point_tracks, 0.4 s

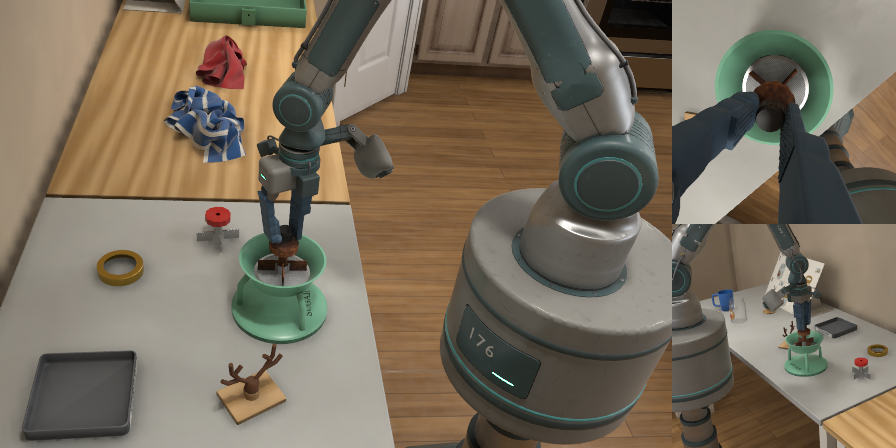R -74 10 1184, -10 78 61, 85 -24 46, 26. Base. Camera 920, 10 -79 -61
0: (296.3, 170.3, 1.111)
1: (279.3, 232.4, 1.174)
2: (303.2, 225.7, 1.195)
base: (0.000, 0.000, 0.000)

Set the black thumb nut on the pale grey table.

0: (296.1, 168.2, 1.109)
1: (286.0, 228.7, 1.178)
2: (296.4, 225.7, 1.187)
